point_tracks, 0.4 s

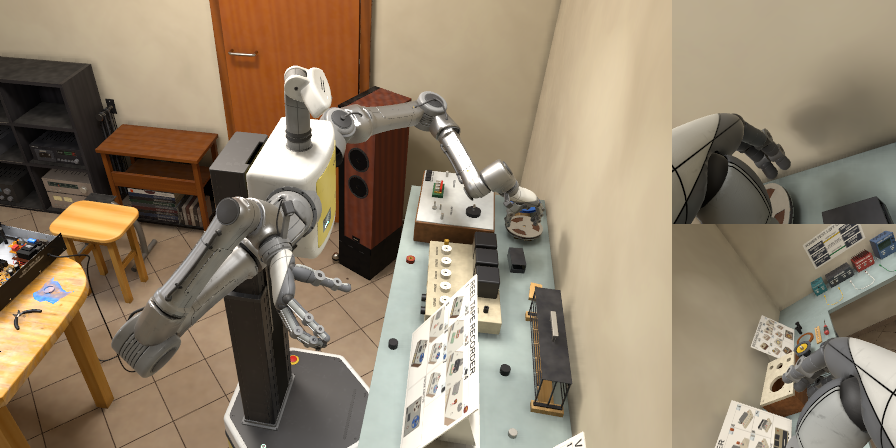R -4 156 1036, 88 47 2, -36 69 -63, 104, tips 9 -10 133, 25 112 135, 7 113 135, -11 113 131. L 598 -5 1858, 4 72 69, -98 16 -11, 72, tips 11 -7 134, 26 -95 135, 7 -95 135, -10 -43 72. Base. Camera 1305, -1 -79 -61
0: (274.1, 278.2, 1.034)
1: (345.0, 283.7, 1.075)
2: (320.0, 337.8, 0.997)
3: (0.009, -0.010, 0.133)
4: (0.025, 0.112, 0.135)
5: (0.007, 0.113, 0.135)
6: (-0.011, 0.113, 0.131)
10: (527.7, 193.2, 1.775)
11: (507.1, 223.7, 1.853)
12: (534.0, 219.1, 1.863)
13: (0.011, -0.007, 0.134)
14: (0.026, -0.095, 0.135)
15: (0.007, -0.095, 0.135)
16: (-0.010, -0.043, 0.072)
base: (0.000, 0.000, 0.000)

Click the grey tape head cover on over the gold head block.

0: (274.0, 278.2, 1.034)
1: (344.9, 283.7, 1.075)
2: (319.9, 337.8, 0.997)
10: (528.3, 214.4, 1.807)
11: (505.9, 240.0, 1.895)
12: (534.2, 240.7, 1.891)
13: (0.011, -0.008, 0.134)
14: (0.026, -0.096, 0.135)
